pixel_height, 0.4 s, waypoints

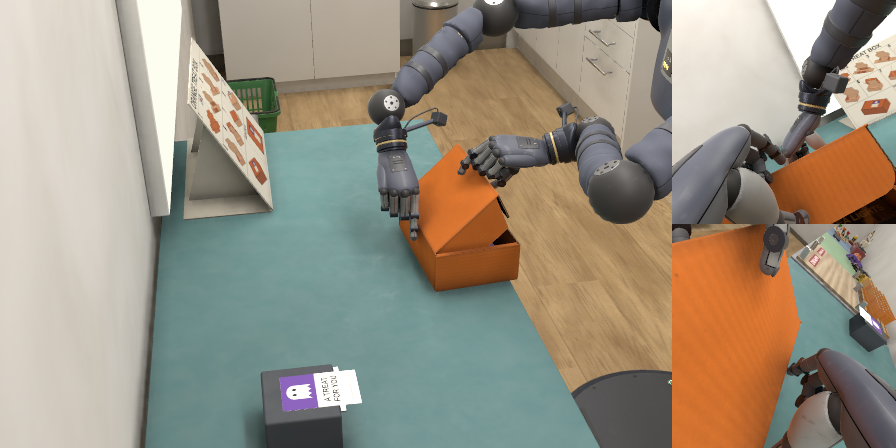R 101 883 1540, 0 100 0, 16 0 -99, 71, tips 15 -12 123, 16 104 124, 6 43 74, -10 40 66, -22 39 60. L 237 790 1530, -59 79 17, 81 57 13, 37, tips 17 -11 124, 15 -83 126, 7 -43 74, -10 -40 66, -22 -39 59. Base. Camera 952, -2 50 87, 100 4 0

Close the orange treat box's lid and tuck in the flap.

R405219068500500500501t500500500i499503499m500500499r500500499l501500499 L476177161500500500498t497499500i500499500m500500500r500500500l500500500 B500500500
